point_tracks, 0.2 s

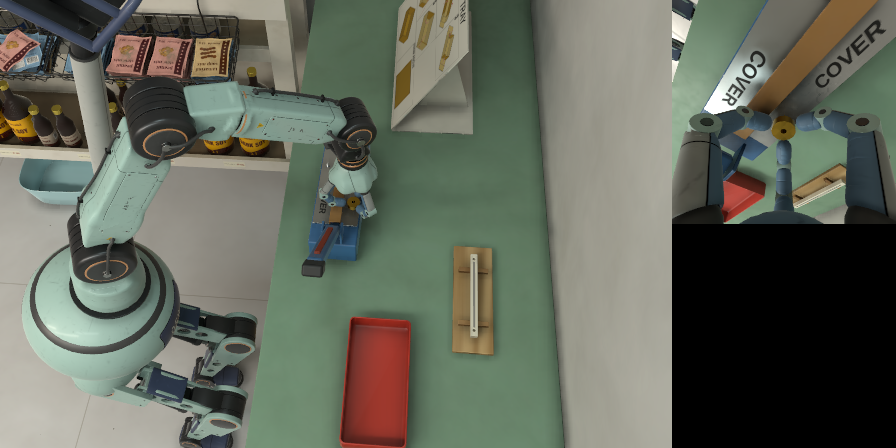R 37 -43 1513, 3 54 84, 100 -8 1, 31, tips 0 -24 133, 20 12 133, -20 11 132. Base. Camera 1334, -4 -54 -84
0: (351.9, 167.7, 1.412)
1: (340.6, 203.5, 1.512)
2: (364.7, 201.7, 1.513)
3: (0.000, -0.024, 0.133)
4: (0.020, 0.012, 0.133)
5: (-0.020, 0.011, 0.132)
base: (0.000, 0.000, 0.000)

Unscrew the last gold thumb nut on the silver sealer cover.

0: (351.7, 167.7, 1.412)
1: (341.7, 198.8, 1.519)
2: (363.9, 206.4, 1.506)
3: (0.000, -0.023, 0.133)
